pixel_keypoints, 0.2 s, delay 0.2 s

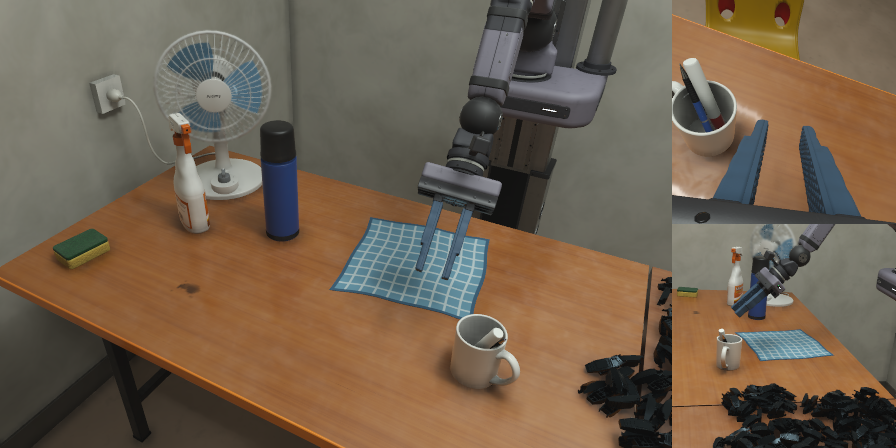R 160 72 882, -33 93 -15, -93 -29 21, 32. Camera 707, 1 -83 -56

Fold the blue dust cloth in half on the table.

R595462517589570538558554538
